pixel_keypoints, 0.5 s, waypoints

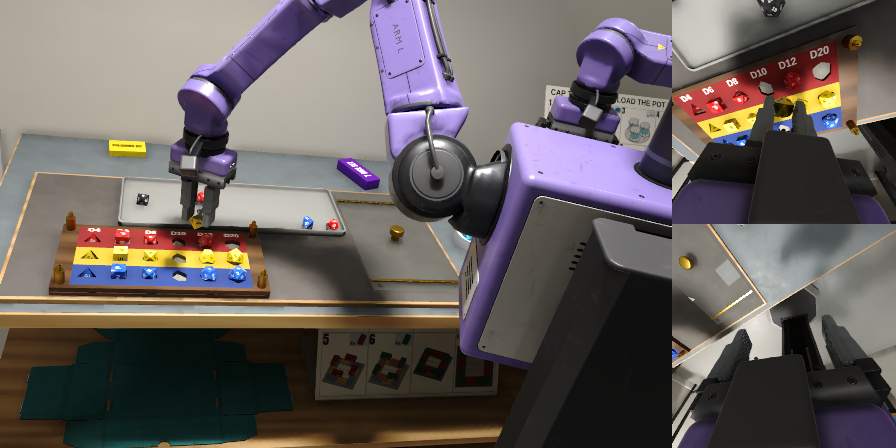R 365 -78 1074, -19 85 50, 97 24 -3, 94. L -228 -16 1094, -19 84 50, 94 30 -15, 26. Base. Camera 1519, 19 -84 -50

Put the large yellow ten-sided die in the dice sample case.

R749325500 L351419473351526466340507483 B500500500
